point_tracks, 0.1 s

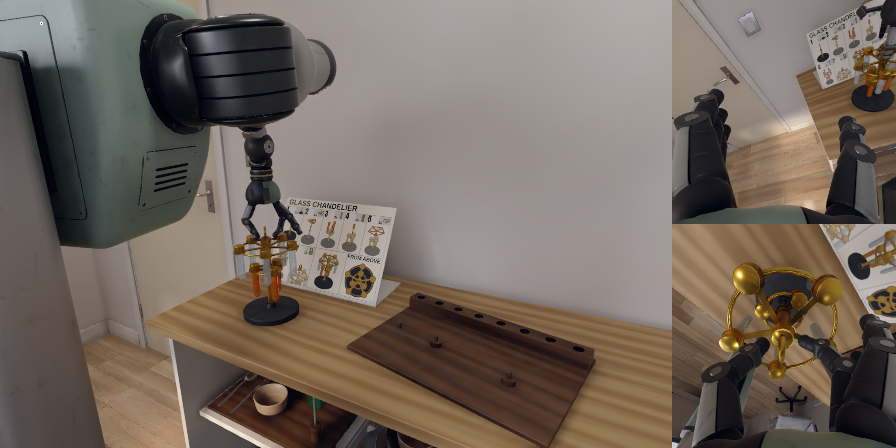R -191 25 1088, 3 97 25, 94 -11 32, 33, tips 0 -26 145, 23 87 140, 0 24 147, -23 87 140. L -609 -123 1003, 50 15 85, 67 56 -49, 126, tips 0 76 145, 23 -74 147, 0 -74 147, -23 -74 147. Base. Camera 1345, -3 -96 -26
0: (261.7, 188.9, 1.058)
1: (255.4, 233.5, 1.080)
2: (274.7, 231.1, 1.097)
3: (0.000, -0.026, 0.145)
4: (0.023, 0.087, 0.140)
5: (0.000, 0.024, 0.147)
6: (-0.023, 0.087, 0.140)
10: (38.9, 161.1, 0.901)
11: (104.2, 189.4, 0.968)
12: (82.6, 160.2, 1.039)
13: (0.000, 0.076, 0.145)
14: (0.023, -0.074, 0.147)
15: (0.000, -0.074, 0.147)
16: (-0.023, -0.074, 0.147)
base: (0.000, 0.000, 0.000)

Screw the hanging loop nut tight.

0: (261.6, 187.1, 1.056)
1: (255.0, 231.6, 1.080)
2: (274.7, 229.8, 1.092)
3: (0.000, -0.027, 0.145)
4: (0.023, 0.098, 0.133)
6: (-0.023, 0.099, 0.132)
10: (38.9, 161.1, 0.901)
11: (104.2, 189.5, 0.968)
12: (82.5, 160.2, 1.039)
